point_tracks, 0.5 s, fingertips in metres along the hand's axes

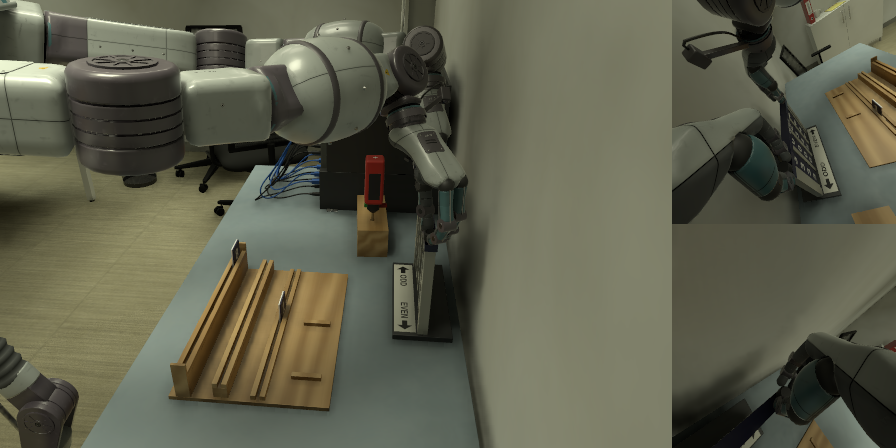R 164 5 884, 1 88 47, 40 43 -81, 18, tips 21 38 153, 30 76 154, 5 78 155. L 178 -96 1077, 1 88 47, -15 -47 87, 19, tips 23 -38 153, 30 -77 155, 5 -77 154. Base. Camera 1433, 0 -88 -47
0: (439.8, 157.8, 0.827)
1: (427.5, 220.9, 0.900)
2: (440.3, 230.9, 0.869)
3 thumb: (0.021, 0.038, 0.153)
4 index: (0.030, 0.076, 0.154)
5 middle: (0.005, 0.078, 0.155)
10: (427.3, 117.8, 1.020)
11: (420.0, 172.0, 1.094)
12: (425.6, 179.4, 1.061)
13 thumb: (0.023, -0.038, 0.153)
14 index: (0.030, -0.077, 0.155)
15 middle: (0.005, -0.077, 0.154)
base: (0.000, 0.000, 0.000)

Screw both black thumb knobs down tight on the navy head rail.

0: (437.8, 158.4, 0.829)
1: (418.6, 223.1, 0.895)
2: (444.9, 229.4, 0.875)
3 thumb: (0.021, 0.034, 0.153)
4 index: (0.030, 0.079, 0.154)
5 middle: (0.005, 0.082, 0.154)
10: (427.8, 118.0, 1.019)
11: (413.9, 172.6, 1.091)
12: (432.6, 178.9, 1.062)
13 thumb: (0.022, -0.035, 0.153)
14 index: (0.030, -0.081, 0.155)
15 middle: (0.005, -0.081, 0.154)
